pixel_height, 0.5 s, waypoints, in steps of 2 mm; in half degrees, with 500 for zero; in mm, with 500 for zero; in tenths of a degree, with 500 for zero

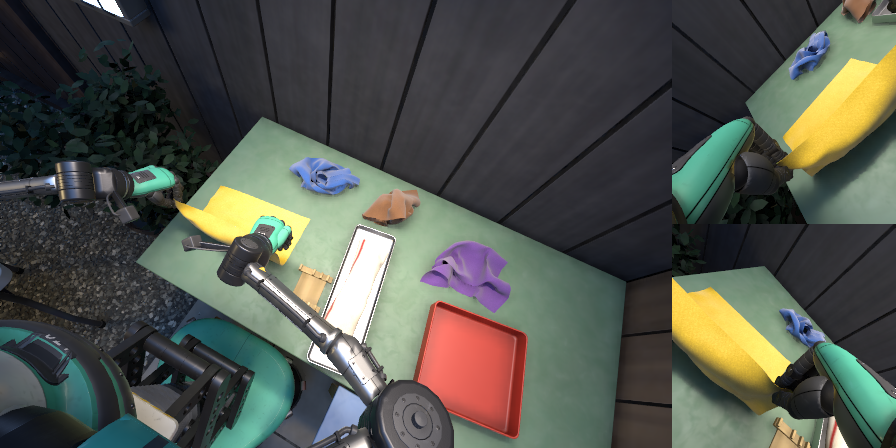R -123 675 263, 0 100 0, 22 0 98, 0, tips 16 41 125, 24 50 126, 4 48 126, -12 47 122, -27 49 109. L -360 675 369, 0 100 -1, -63 -1 -78, 0, tips 13 -44 124, 19 -51 126, 5 -49 126, -13 -47 122, -28 -49 109. Base. Camera 1560, 5 90 43, 100 -5 0

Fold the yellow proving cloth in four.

R274238439494500501500t502524490i496486494m501493496l500500500 L182197439496500504500t505479491i501513494m500508496r500500500l500500500 B500500500
